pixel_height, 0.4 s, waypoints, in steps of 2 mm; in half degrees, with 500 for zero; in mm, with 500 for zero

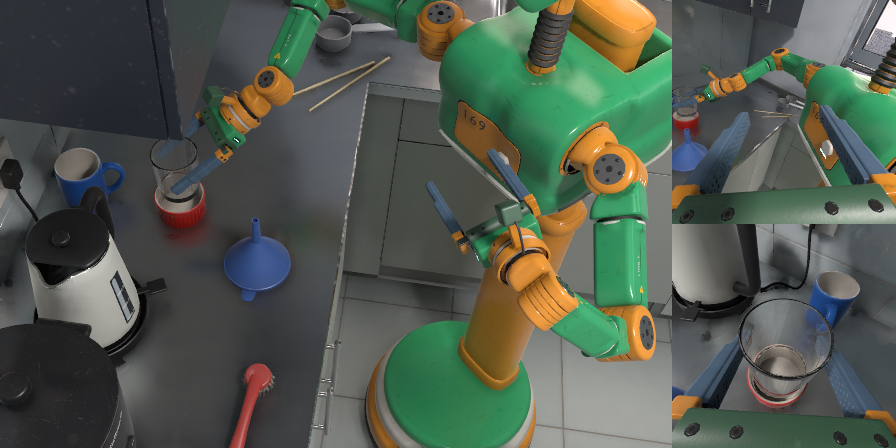R -232 1138 987, -76 54 -36, -43 -1 90, 77. L 207 870 759, -31 14 94, 87 -36 34, 80. Camera 2071, 3 79 61, 100 -4 0

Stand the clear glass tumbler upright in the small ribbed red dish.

R169173463500500500490 L463174601500500500500
